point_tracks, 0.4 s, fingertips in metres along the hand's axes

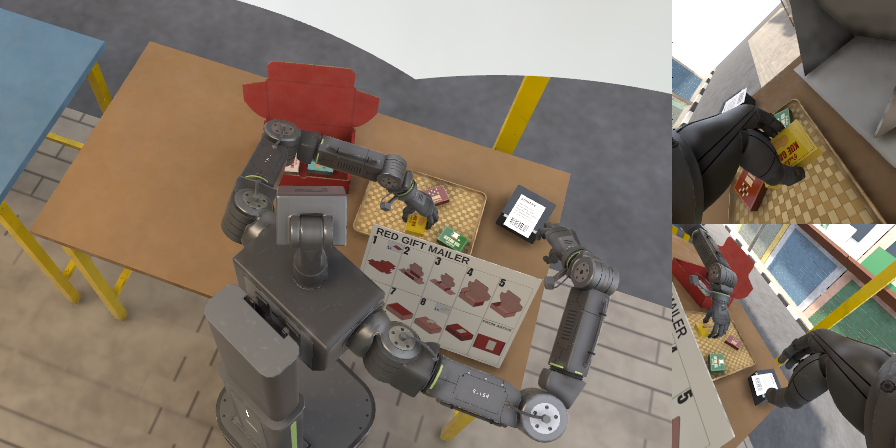R 472 53 1546, -9 22 97, -17 -96 20, 37, tips 12 14 104, 18 64 106, 3 64 105, -11 63 102, -23 66 92. L 220 -5 1860, -6 51 86, -96 -27 9, 47, tips 14 -10 105, 18 -70 105, 3 -70 105, -10 -70 102, -23 -69 92. Base. Camera 2533, 4 -45 -89
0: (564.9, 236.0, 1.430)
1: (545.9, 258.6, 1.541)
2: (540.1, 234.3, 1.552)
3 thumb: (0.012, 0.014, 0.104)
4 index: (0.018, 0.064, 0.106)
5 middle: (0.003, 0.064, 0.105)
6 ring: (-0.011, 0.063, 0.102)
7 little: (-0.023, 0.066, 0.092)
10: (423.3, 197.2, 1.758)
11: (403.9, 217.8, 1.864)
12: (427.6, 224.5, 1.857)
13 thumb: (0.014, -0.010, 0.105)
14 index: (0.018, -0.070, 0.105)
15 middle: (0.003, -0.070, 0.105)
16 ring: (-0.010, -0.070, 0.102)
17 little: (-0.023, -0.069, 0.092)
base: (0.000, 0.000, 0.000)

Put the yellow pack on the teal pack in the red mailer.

0: (564.8, 236.0, 1.429)
1: (545.8, 258.7, 1.540)
2: (540.0, 234.3, 1.552)
3 thumb: (0.013, 0.015, 0.104)
5 middle: (0.003, 0.065, 0.105)
10: (407.3, 184.1, 1.765)
11: (391.9, 208.4, 1.867)
12: (410.8, 209.1, 1.868)
13 thumb: (0.012, -0.031, 0.101)
14 index: (0.018, -0.058, 0.104)
15 middle: (0.003, -0.063, 0.105)
16 ring: (-0.010, -0.067, 0.102)
17 little: (-0.024, -0.068, 0.092)
